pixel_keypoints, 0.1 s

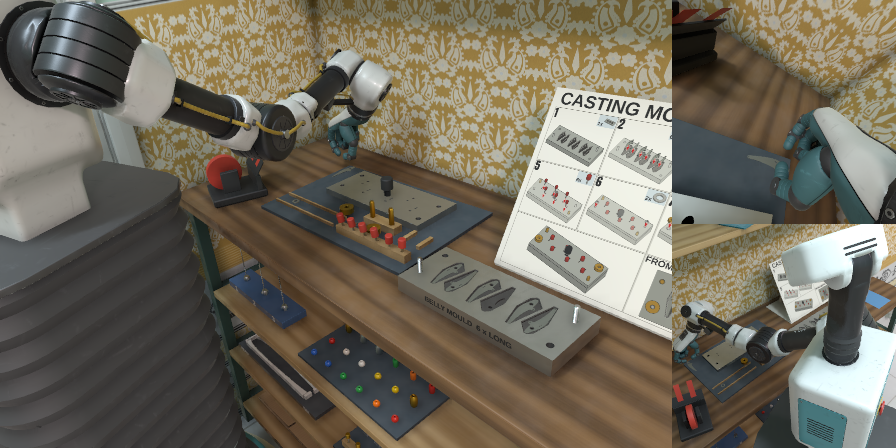R 17 -156 1276, 4 89 46, -52 -38 77, 8, tips 17 30 106, 18 64 108, 7 43 74, -9 41 66, -21 39 60. Base. Camera 522, -10 -87 -48

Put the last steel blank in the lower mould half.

R504333502510409500502403504t500500500i500499500m500500500r500500500l500500500 B500500500
